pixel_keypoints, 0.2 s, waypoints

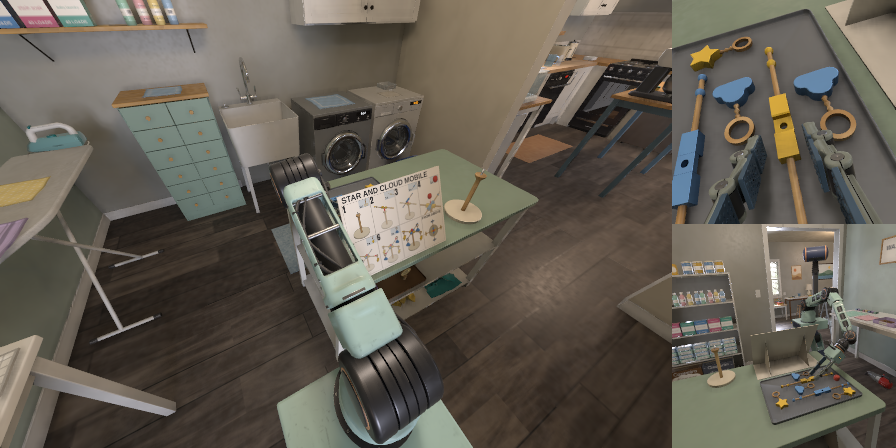R 28 -61 986, 70 20 69, 46 62 -64, 42. Base. Head -27 44. Camera 1501, 0 -72 -70

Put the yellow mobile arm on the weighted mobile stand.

R487469508504474507511486508 B500500500 E501500
